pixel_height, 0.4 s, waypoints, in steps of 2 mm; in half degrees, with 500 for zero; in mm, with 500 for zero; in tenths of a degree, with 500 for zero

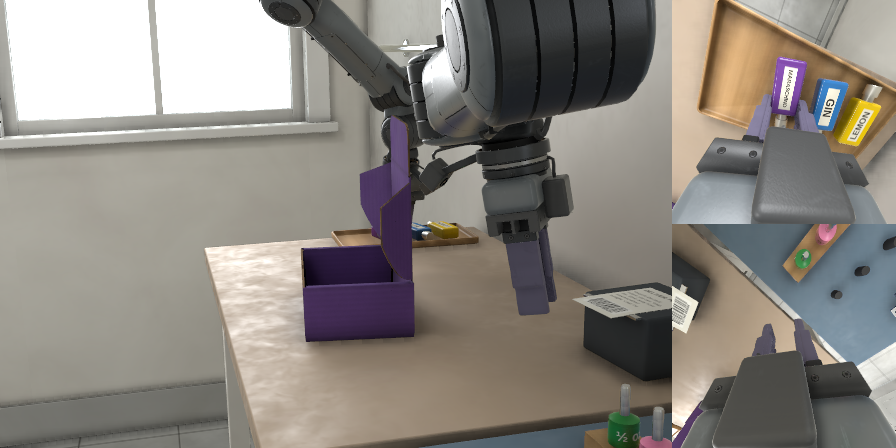R 190 244 768, 16 98 -7, -41 1 -91, 30. L 102 357 1566, -10 97 23, 92 0 40, 35. Base. Camera 1182, -1 21 98, 100 3 0

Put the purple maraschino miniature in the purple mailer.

R536295469 L388209435500505500475 B500500500
